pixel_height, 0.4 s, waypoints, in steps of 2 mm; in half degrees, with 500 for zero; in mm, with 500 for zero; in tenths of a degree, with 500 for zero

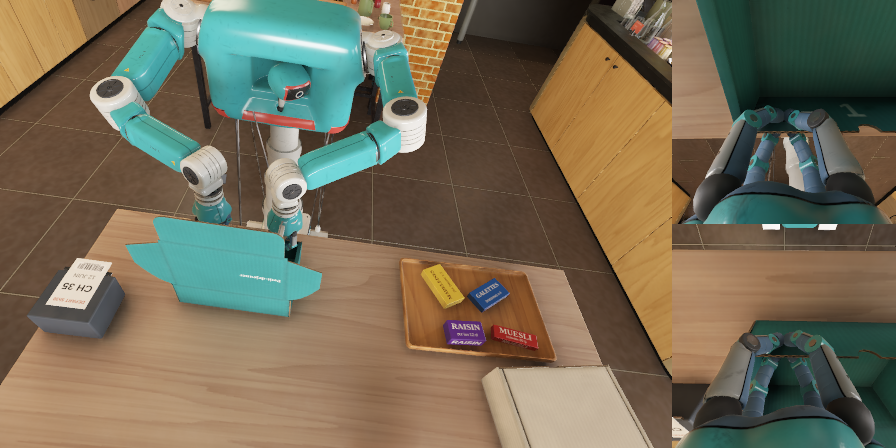R -207 719 568, -1 100 1, 66 1 -75, 4, tips 0 -9 123, 8 0 123, 0 8 123, -8 0 123. L -39 720 554, -1 100 1, -76 0 -65, 2, tips 0 8 123, 9 0 123, 0 -7 123, -7 0 123. Base. Camera 1636, 10 75 66, 99 -13 0

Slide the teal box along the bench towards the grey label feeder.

R207250458500500500496t500510494i483499489m500484490r516499491 L277261458500500500498t500489494i485501491m499516489r516501490 B500500500
